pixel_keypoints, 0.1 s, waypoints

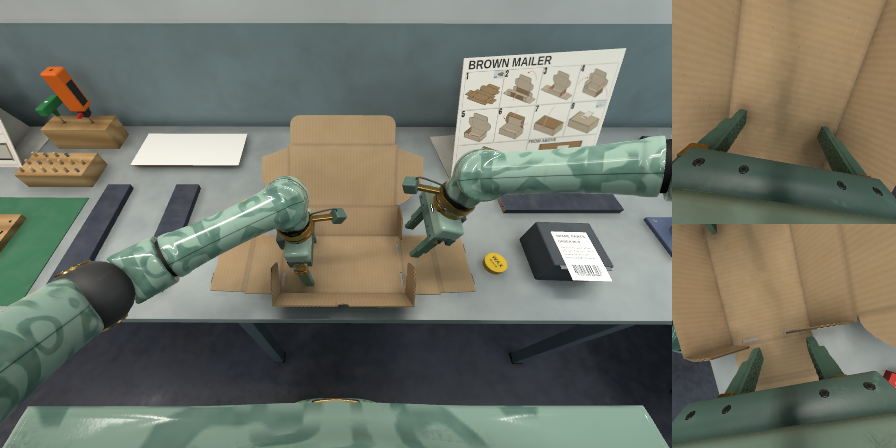R 170 31 626, -31 53 79, 0 -83 56, 61. L -58 81 657, 14 57 81, 0 82 -57, 99. Base. Head 0 55. Camera 601, 0 -57 -82

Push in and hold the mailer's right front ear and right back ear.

R620459487587534486581487488 L461512515472593509475520515 B499500500
